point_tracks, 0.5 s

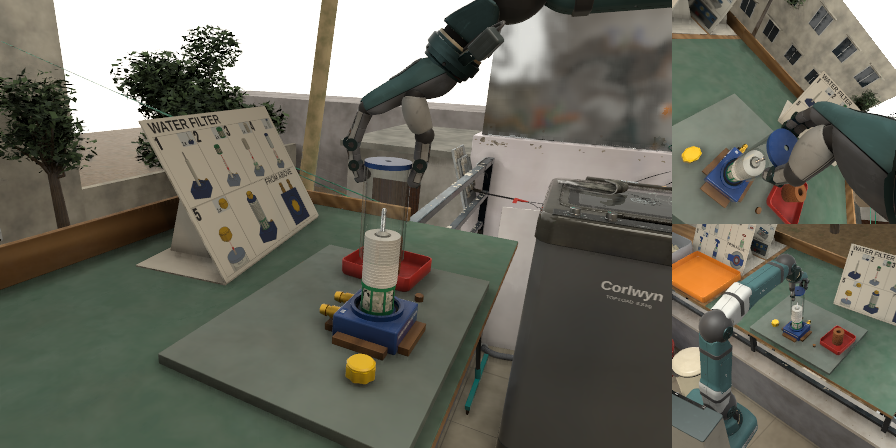R 62 -62 549, -4 95 32, -91 -16 38, 50, tips 14 13 125, 24 78 125, 6 78 125. Base. Camera 351, 4 -95 -32
0: (393.5, 69.0, 0.511)
1: (413.8, 175.7, 0.536)
2: (359.3, 168.9, 0.562)
3: (0.014, 0.013, 0.125)
4: (0.024, 0.078, 0.125)
5: (0.006, 0.078, 0.125)
base: (0.000, 0.000, 0.000)

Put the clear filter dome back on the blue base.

0: (389.7, 116.5, 0.528)
1: (403.5, 216.9, 0.556)
2: (362.1, 210.2, 0.576)
3: (0.016, 0.041, 0.119)
4: (0.022, 0.065, 0.123)
5: (0.007, 0.064, 0.122)
